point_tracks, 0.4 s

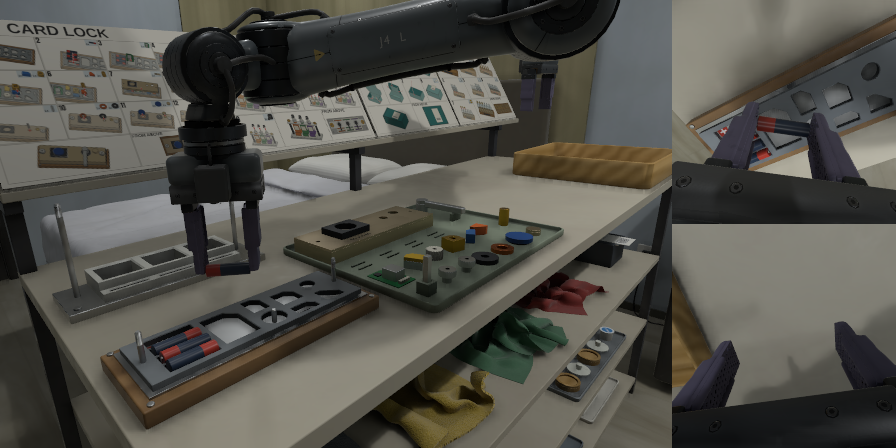R 495 -293 1074, 3 96 29, -73 22 -65, 94. L -125 40 503, 3 95 30, 99 -6 8, 49. Base. Camera 271, -3 -96 -29
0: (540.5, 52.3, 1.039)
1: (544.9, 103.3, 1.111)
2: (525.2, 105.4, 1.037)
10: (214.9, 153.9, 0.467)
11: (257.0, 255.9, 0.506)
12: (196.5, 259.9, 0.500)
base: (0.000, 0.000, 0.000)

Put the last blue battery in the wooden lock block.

0: (540.4, 52.3, 1.039)
1: (544.9, 103.3, 1.111)
2: (525.2, 105.4, 1.037)
10: (155.4, 166.5, 0.425)
11: (200.5, 271.5, 0.478)
12: (143.4, 287.2, 0.444)
